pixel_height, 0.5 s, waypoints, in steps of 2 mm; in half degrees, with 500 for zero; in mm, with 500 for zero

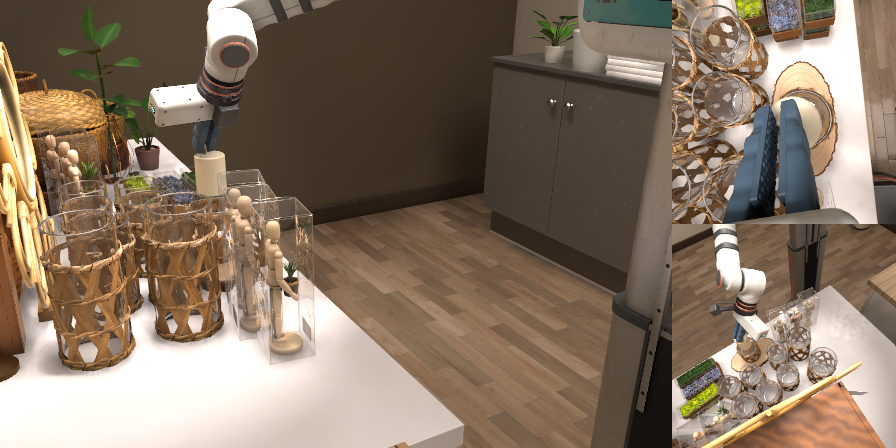R -216 270 1049, -33 82 46, 81 0 58, 7. Camera 1290, 0 37 93, 100 1 0

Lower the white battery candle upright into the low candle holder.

R209172484501496500493
